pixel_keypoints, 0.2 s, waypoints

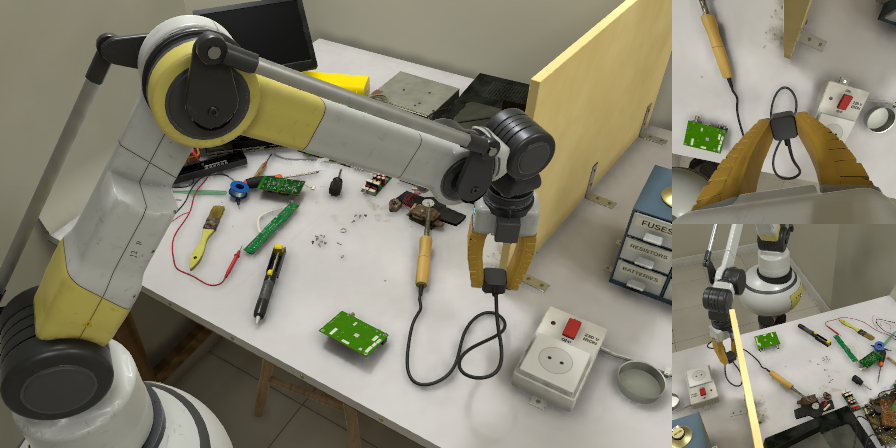R 247 90 1030, 4 75 66, 99 6 -13, 33. Camera 1635, -4 -75 -66

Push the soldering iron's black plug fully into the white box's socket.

R693521475667603478695611475
